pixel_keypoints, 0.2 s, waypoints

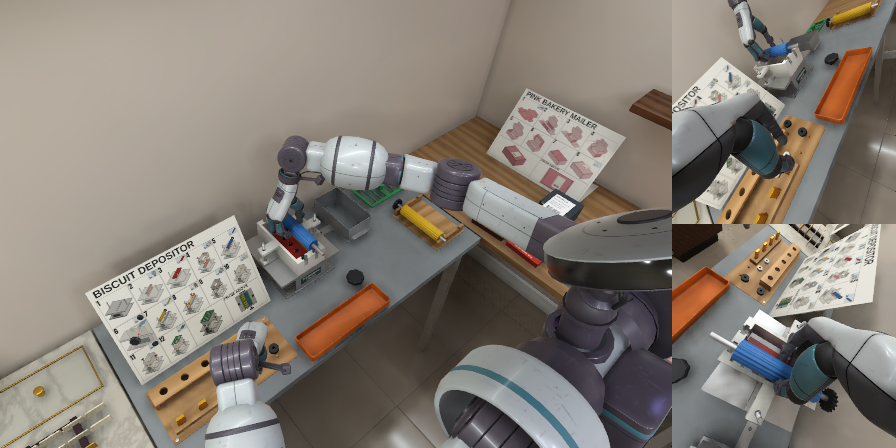R -132 1 1411, 24 48 85, -72 67 -17, 31, tips 21 35 153, 34 87 154, 9 87 154. L -192 337 1128, -4 68 73, 6 73 -68, 11, tips 21 -36 153, 23 -80 155, 9 -54 93. Base. Camera 2052, 4 -68 -73

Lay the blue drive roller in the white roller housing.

R444474504461497503453508505t504539484i497480494m499482493 L418664499422711497423689502t499500499i499500500m500500500 B500500500
